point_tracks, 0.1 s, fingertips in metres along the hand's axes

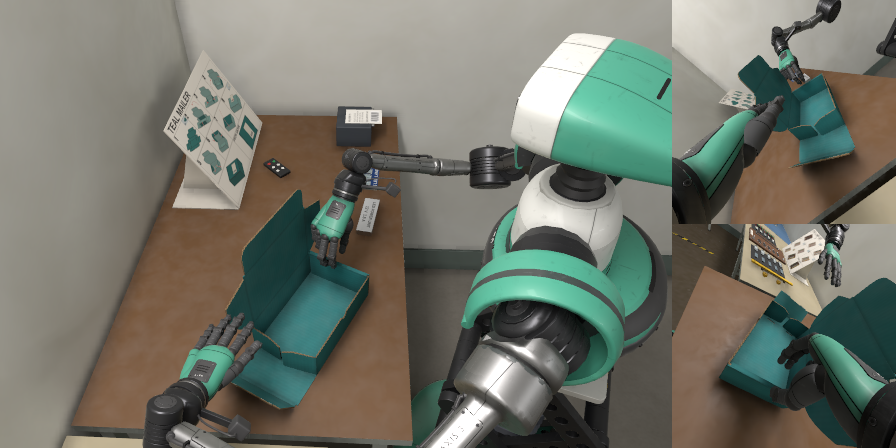R 1 72 1224, -2 76 65, -51 55 -66, 37, tips 15 21 125, 23 73 125, 6 73 126, -10 40 66, -21 39 59. L -186 275 955, 9 45 89, -21 88 -42, 28, tips 55 -104 74, 26 -141 101, 4 -153 102, -18 -145 98, -40 -120 88. Base. Camera 1028, -2 -71 -71
0: (336.7, 214.0, 1.147)
1: (341.7, 247.3, 1.243)
2: (329.1, 261.8, 1.206)
3 thumb: (0.015, 0.021, 0.125)
4 index: (0.023, 0.073, 0.125)
5 middle: (0.006, 0.073, 0.126)
6 ring: (-0.010, 0.040, 0.066)
7 little: (-0.021, 0.039, 0.059)
10: (211.4, 362.4, 0.848)
11: (227.3, 390.3, 0.945)
12: (235.2, 363.3, 0.965)
13 thumb: (0.055, -0.104, 0.074)
14 index: (0.026, -0.141, 0.101)
15 middle: (0.004, -0.153, 0.102)
16 ring: (-0.018, -0.145, 0.098)
17 little: (-0.040, -0.120, 0.088)
base: (0.000, 0.000, 0.000)

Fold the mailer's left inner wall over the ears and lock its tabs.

0: (337.4, 213.8, 1.145)
1: (342.4, 247.1, 1.242)
2: (329.7, 261.6, 1.204)
10: (212.1, 362.2, 0.848)
11: (228.0, 389.9, 0.945)
12: (235.8, 363.3, 0.964)
13 thumb: (0.056, -0.104, 0.074)
14 index: (0.026, -0.140, 0.101)
17 little: (-0.040, -0.122, 0.085)
